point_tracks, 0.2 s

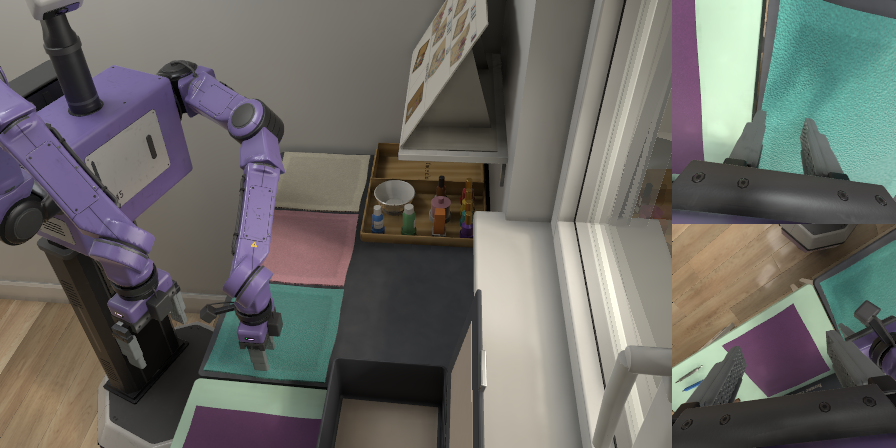R -298 189 1080, 7 75 66, 49 -60 63, 94. L -143 260 1286, 7 75 65, 16 -65 74, 42. Base. Camera 1829, -7 -75 -66
0: (137.7, 286.8, 1.001)
1: (133.6, 361.1, 1.043)
2: (179.0, 312.7, 1.116)
10: (254.2, 313.5, 1.208)
11: (266.7, 341.1, 1.309)
12: (259.3, 366.0, 1.264)
base: (0.000, 0.000, 0.000)

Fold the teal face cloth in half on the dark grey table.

0: (137.8, 286.8, 1.001)
1: (133.7, 361.0, 1.044)
2: (179.1, 312.7, 1.116)
10: (255.0, 318.5, 1.217)
11: (267.8, 344.3, 1.321)
12: (259.7, 371.7, 1.270)
base: (0.000, 0.000, 0.001)
